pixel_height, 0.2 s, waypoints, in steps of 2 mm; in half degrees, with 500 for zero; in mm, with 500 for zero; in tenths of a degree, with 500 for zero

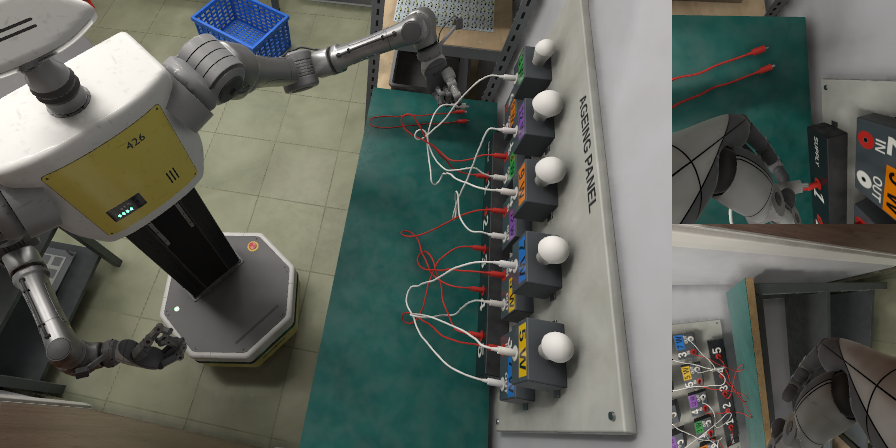R -406 1001 205, 78 -31 55, 58 70 -42, 10, tips 17 32 122, 18 70 123, 7 47 80, -11 43 71. L 311 859 776, 39 18 -90, -16 -95 -26, 0, tips 18 -38 122, 19 -60 124, 7 -49 68, -11 -46 60. Base. Camera 1868, -2 90 45, 100 2 0

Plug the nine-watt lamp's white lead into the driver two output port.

R176333434500501501500t500500500i500500500m500500500r500501500 L473114502501498501501t501488495i503512493m500501501r500501501 B500500500
